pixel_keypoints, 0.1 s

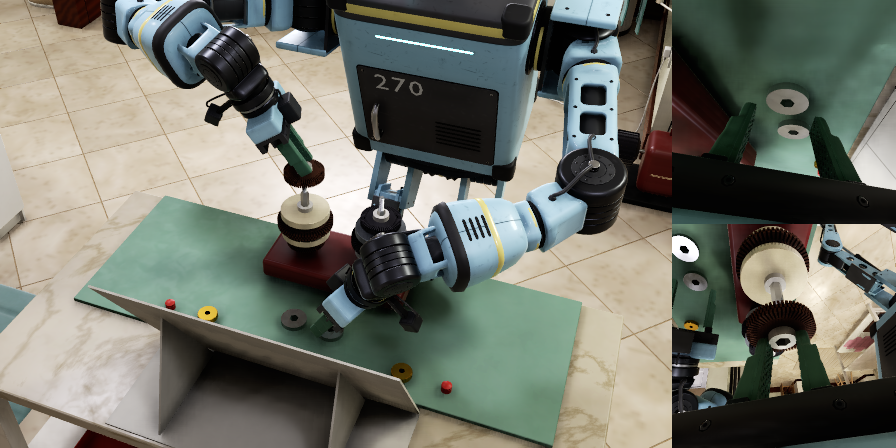R -52 -99 1243, 50 66 56, 1 -66 76, 24. L -7 148 1242, -39 44 81, -65 48 -58, 54. Camera 1819, 0 -76 -65

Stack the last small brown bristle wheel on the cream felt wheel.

R426334509467423516467412501 L526599503
